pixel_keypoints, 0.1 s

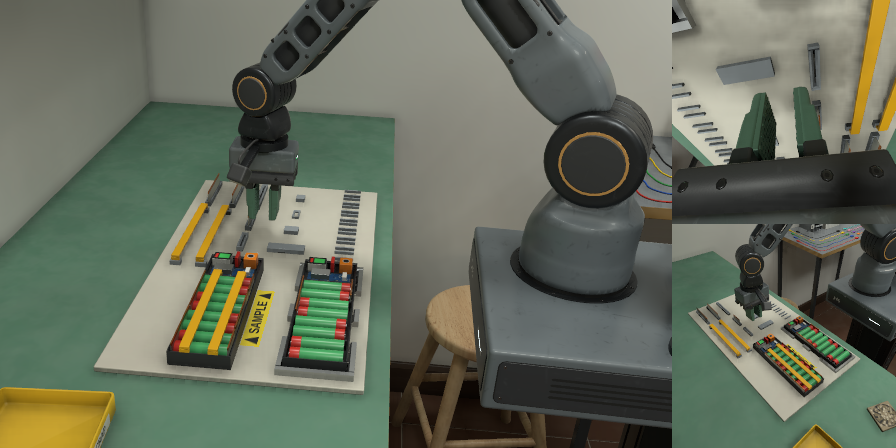R -110 -25 1118, -5 89 45, -100 -8 5, 20. Base. Camera 559, 5 -89 -45

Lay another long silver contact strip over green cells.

R419347539431456538407453538 B500500500
